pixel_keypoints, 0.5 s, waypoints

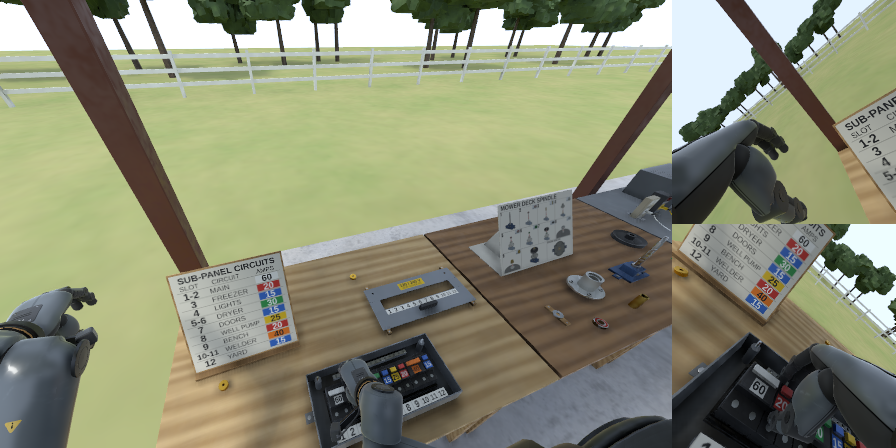R 39 435 635, 1 79 61, -30 -58 76, 34, tips 16 20 123, 26 70 124, 6 71 124, -14 43 56. L -486 190 468, -20 57 80, 50 76 -41, 69, tips 17 -4 124, 27 -89 125, 6 -89 124, -13 -40 67. Base. Camera 797, 0 -79 -61

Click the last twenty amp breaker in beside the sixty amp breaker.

R515715497517756506512733488t503529491i499486496m500488496r500500500 L203614509252673509249614504t500500500i500500500m500500500r500500500 B500500501
